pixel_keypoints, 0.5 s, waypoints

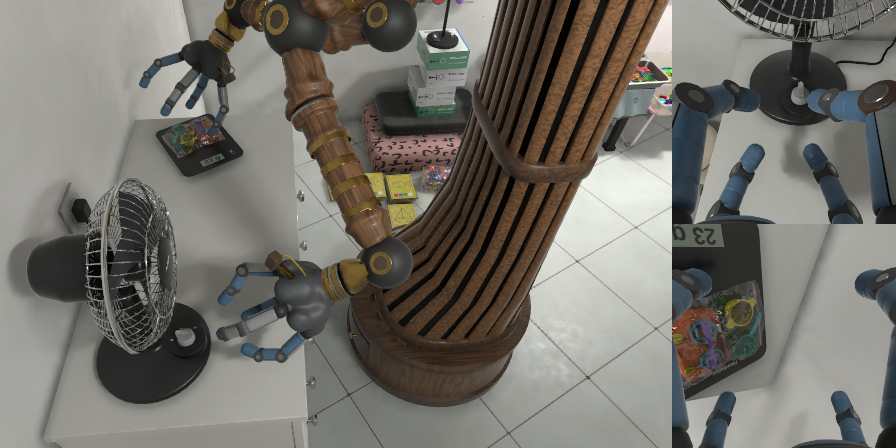R -397 -298 1304, -60 77 24, -80 -57 -17, 180, tips 0 -100 179, 99 0 179, 0 99 179, -101 0 179. L -167 171 886, -87 39 29, -41 -91 -1, 72, tips 0 46 179, 46 0 179, 0 -46 179, -45 0 179. Camera 1671, 1 -67 -74

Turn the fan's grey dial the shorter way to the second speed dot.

R388218514396314514328240513t500500500i500500500m500500500r500500500 L449572559380577541404649545t500501499i500500500m500499501r500500500
